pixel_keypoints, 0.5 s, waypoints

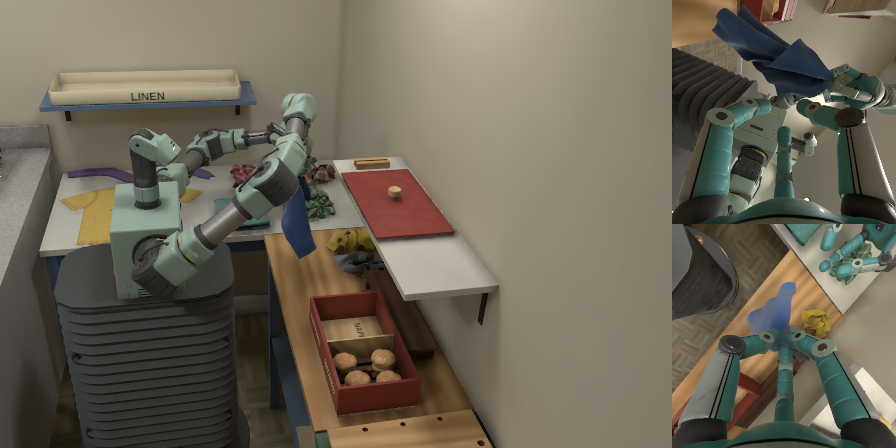R -122 -154 1922, -11 63 77, 90 -28 35, 0, tips 0 -11 145, 3 2 145, -7 7 144. L -157 -166 2088, 3 61 -79, 80 -49 -35, 35, tips 0 25 147, 22 -13 147, -22 -12 147. Base. Camera 1156, 4 -87 -49

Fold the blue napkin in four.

R460375500452422498463417502t500518490i477487480m520487484 L455391498461413496443427497t500501500i500500500m500500500 B500500500
